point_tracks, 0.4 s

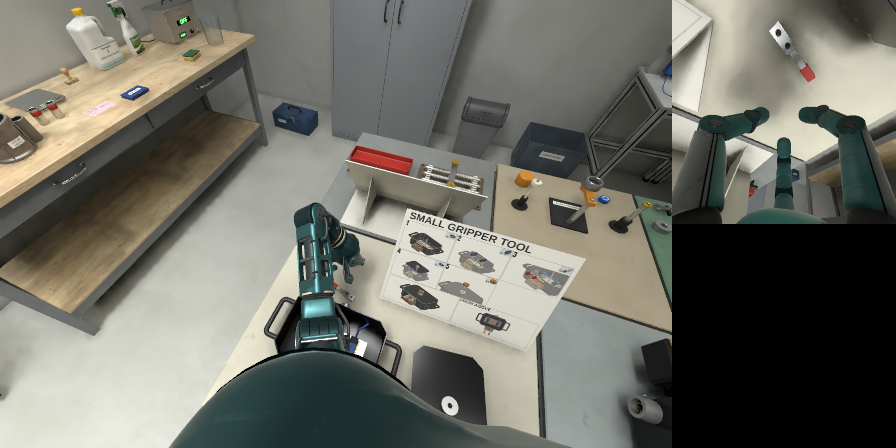R 18 110 841, 3 44 90, -95 -27 17, 41, tips 0 -29 152, 25 14 152, -25 14 153. Base. Head -12 52. Camera 824, 0 -62 -79
0: (340.5, 244.8, 0.733)
1: (350.8, 262.5, 0.836)
2: (331.5, 256.5, 0.846)
3: (0.000, -0.029, 0.152)
4: (0.025, 0.014, 0.152)
5: (-0.025, 0.014, 0.153)
base: (0.000, 0.000, 0.000)
head: (-0.210, 0.907)

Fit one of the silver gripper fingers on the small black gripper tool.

0: (341.2, 257.6, 0.754)
1: (357.1, 282.1, 0.832)
2: (336.9, 280.8, 0.846)
3: (0.000, -0.030, 0.152)
4: (0.025, 0.015, 0.153)
5: (-0.025, 0.015, 0.153)
head: (-0.213, 0.909)
